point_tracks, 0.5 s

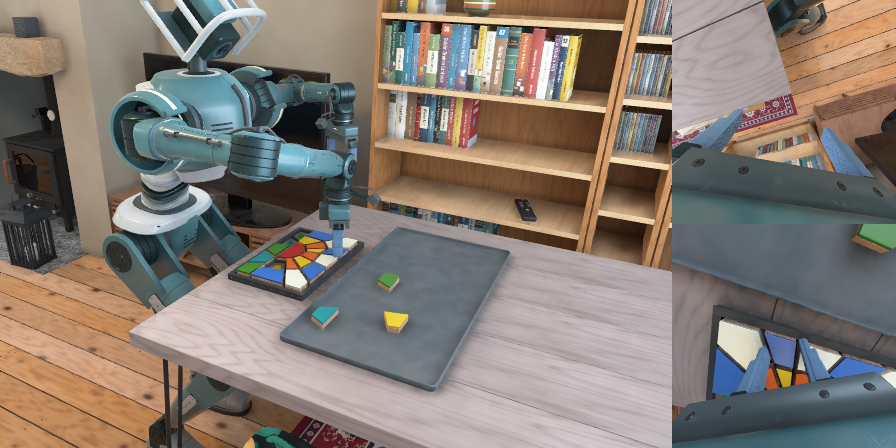R 3 57 1363, -2 92 39, 6 39 -92, 42. L 16 -186 1709, -2 92 39, -51 -35 79, 109. Base. Camera 621, 2 -92 -39
0: (337.5, 200.1, 1.316)
1: (335.4, 241.1, 1.391)
2: (337.0, 252.1, 1.334)
10: (341.2, 122.6, 1.662)
11: (329.4, 156.3, 1.760)
12: (351.5, 167.4, 1.658)
base: (0.000, 0.000, 0.000)

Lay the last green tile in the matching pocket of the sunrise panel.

0: (347.0, 190.3, 1.284)
1: (347.0, 231.5, 1.367)
2: (343.5, 245.0, 1.296)
10: (341.2, 122.5, 1.662)
11: (329.4, 156.2, 1.759)
12: (351.5, 167.4, 1.658)
